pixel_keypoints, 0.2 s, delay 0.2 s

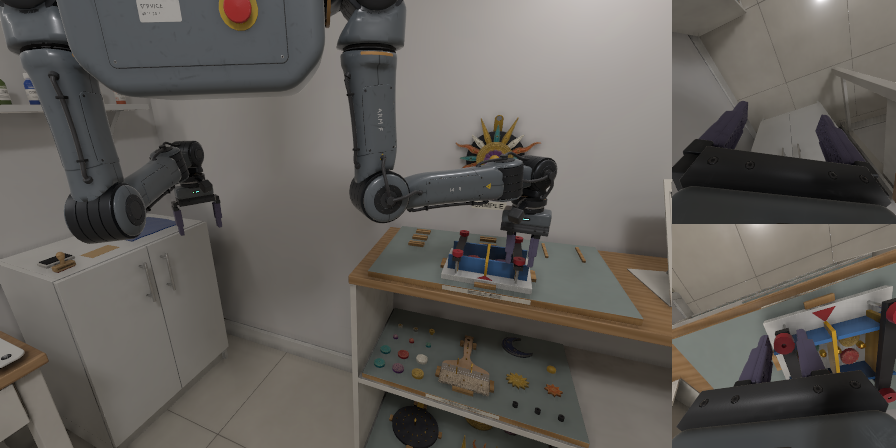R 440 83 782, 4 94 33, -84 -14 52, 35. L -395 7 953, 4 94 33, -82 22 -52, 94. Base. Camera 456, -4 -94 -33

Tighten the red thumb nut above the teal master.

R689479499690548528673553472 L357442500 B500500500
